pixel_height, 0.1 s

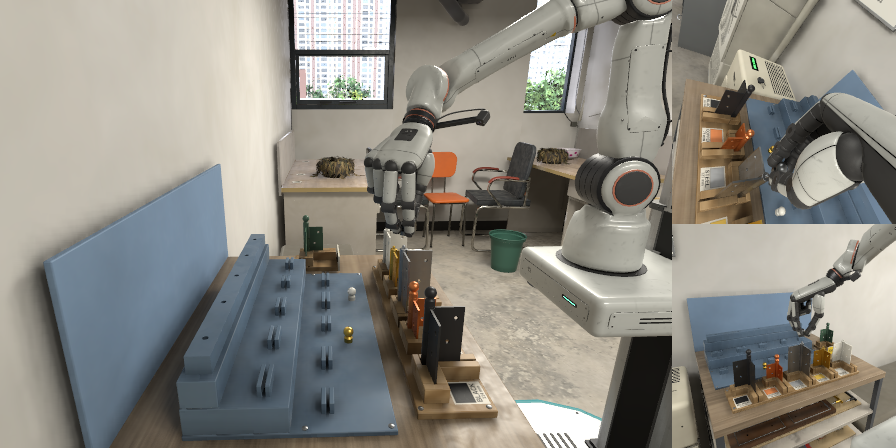R 129 216 716, -4 100 -7, -54 -8 -84, 2, tips 21 50 176, 34 72 178, 9 74 177, -14 60 79, -31 59 72. Base. Camera 359, 0 29 96, 100 0 0

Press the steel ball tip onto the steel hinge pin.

R404226139501500499498t501512497i498493497m500495498r500500500l501500500 B500500500
